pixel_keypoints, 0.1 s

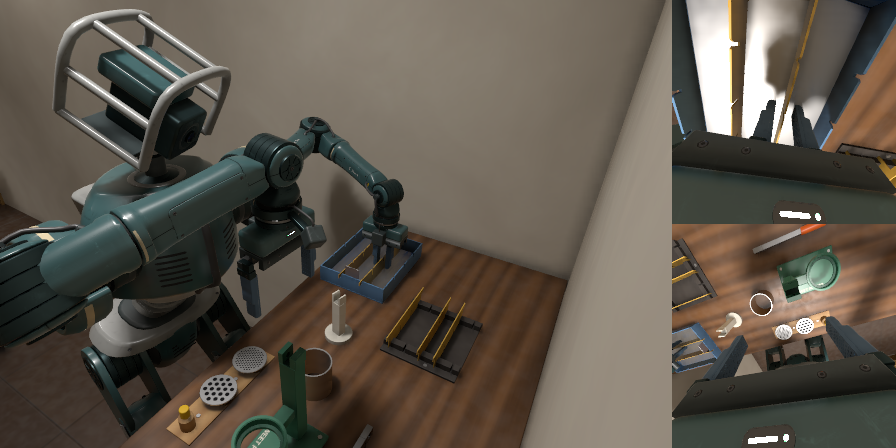R -82 97 684, -1 86 51, -60 41 -69, 110. L 126 103 1211, -1 86 51, 85 28 -45, 24. Base. Camera 741, 1 -86 -51

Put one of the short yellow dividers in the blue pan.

R441492500 L548491494 B500500500
